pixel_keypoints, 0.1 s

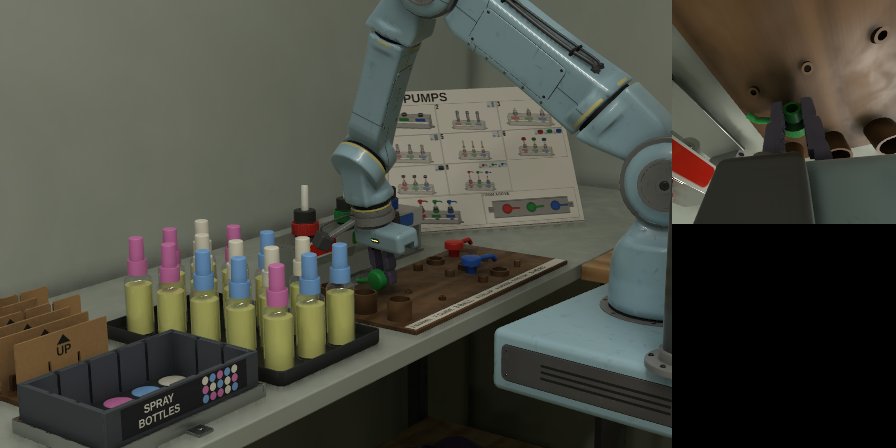R 72 79 1781, 15 93 34, 64 17 -75, 17. Base. Camera 1298, -2 -97 -22

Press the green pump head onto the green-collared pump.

R539443504535548501549554505 B500500500
